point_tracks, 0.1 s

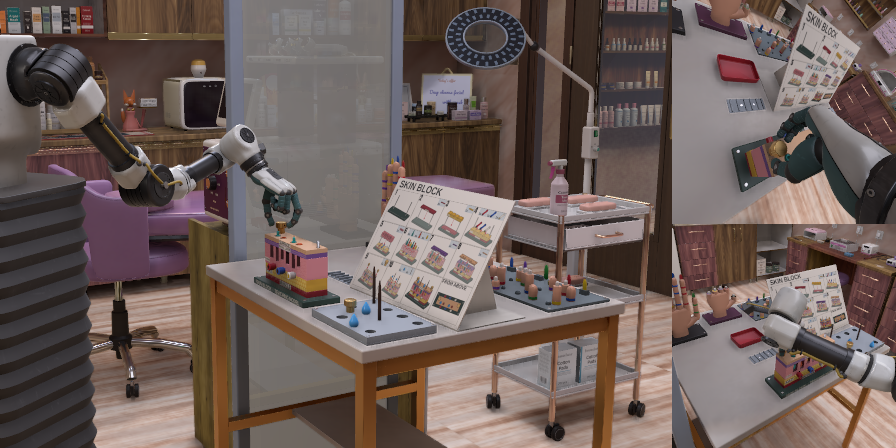R -136 -6 2295, -1 98 19, 96 6 -27, 34, tips 14 22 124, 24 71 125, 6 71 125, -10 41 64, -22 40 56. Base. Camera 588, 0 -98 -19
0: (280.1, 172.9, 2.272)
1: (270.2, 220.1, 2.302)
2: (290.5, 221.3, 2.287)
3: (0.014, 0.022, 0.124)
4: (0.024, 0.071, 0.125)
5: (0.006, 0.071, 0.125)
6: (-0.010, 0.041, 0.064)
7: (-0.022, 0.040, 0.056)
base: (0.000, 0.000, 0.000)

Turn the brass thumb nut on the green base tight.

0: (280.3, 172.8, 2.272)
1: (269.8, 221.0, 2.289)
2: (291.3, 220.3, 2.299)
3: (0.015, 0.022, 0.124)
5: (0.007, 0.071, 0.125)
6: (-0.010, 0.041, 0.065)
7: (-0.022, 0.039, 0.058)
